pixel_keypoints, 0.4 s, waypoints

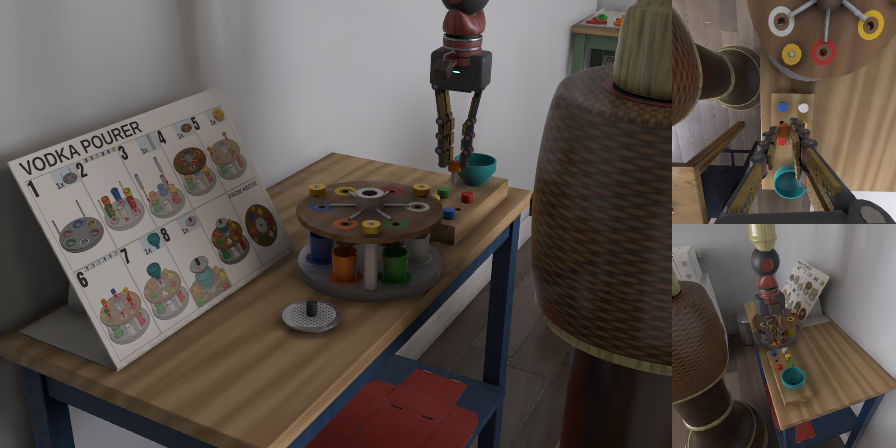R 205 -119 1445, 0 91 41, -89 -19 41, 19. Camera 1448, -1 -91 -41

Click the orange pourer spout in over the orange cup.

R622293499625398500609393498
